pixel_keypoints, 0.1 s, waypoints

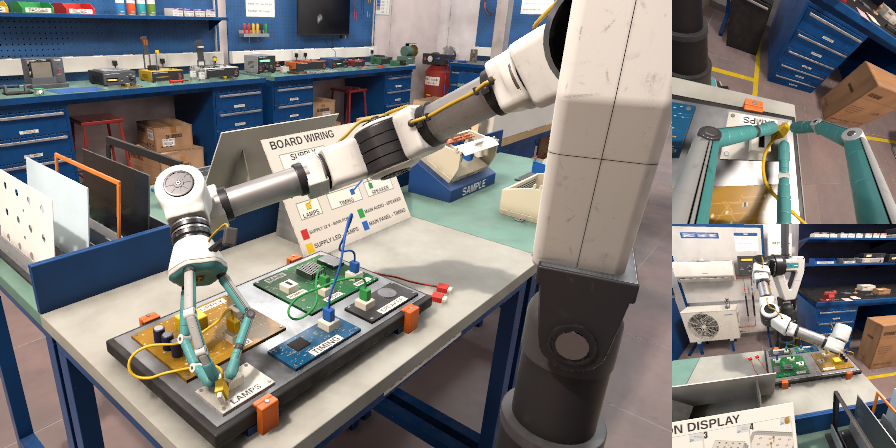R -160 202 702, 28 85 -44, -91 9 -41, 19, tips 0 -16 199, 14 8 200, -14 8 199. Base. Camera 1377, 2 -93 -37

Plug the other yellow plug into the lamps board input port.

R369611496399729498367738494t500501500i499500500m500500500 B501500500
